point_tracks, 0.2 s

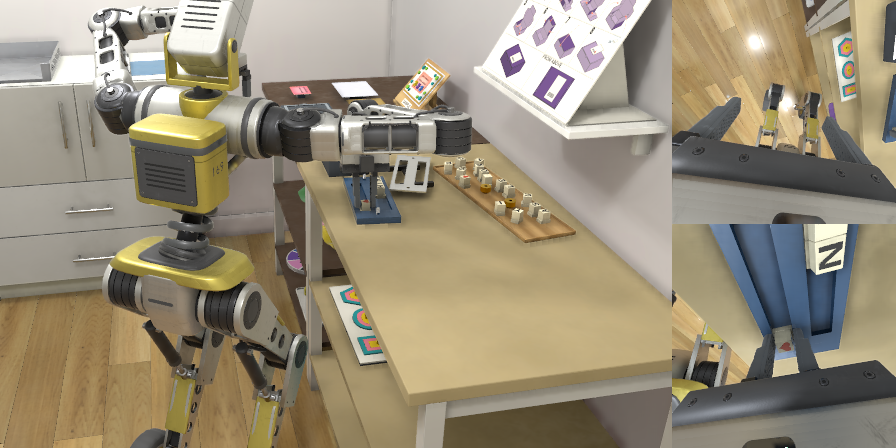R 69 -52 1830, 2 98 20, 99 -5 11, 26. L -279 -309 1942, -1 90 44, 93 17 -32, 110. Base. Camera 792, 1 -90 -44
0: (363.3, 150.4, 1.806)
1: (354.5, 201.6, 1.827)
2: (373.7, 200.8, 1.832)
10: (221.3, 52.2, 1.890)
11: (247.1, 102.9, 1.922)
12: (201.1, 96.8, 1.963)
base: (0.000, 0.000, 0.000)

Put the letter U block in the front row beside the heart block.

0: (363.3, 150.3, 1.807)
1: (352.8, 201.6, 1.827)
2: (375.3, 200.6, 1.833)
10: (221.2, 52.2, 1.890)
11: (247.1, 102.8, 1.922)
12: (201.1, 96.8, 1.963)
